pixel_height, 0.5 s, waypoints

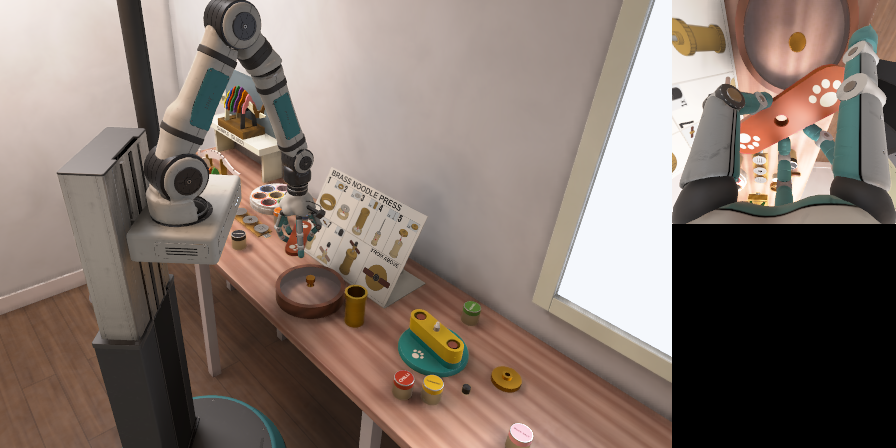R -85 834 1294, 0 100 0, -99 0 16, 53, tips 0 -35 146, 99 -32 140, 20 28 146, -20 28 146, -95 -31 143. Base. Camera 1004, 2 52 85, 100 -4 0

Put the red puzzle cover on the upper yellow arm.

R313248169499545500485t500517494i502500499m496485495r504488496l495498496 B500500500
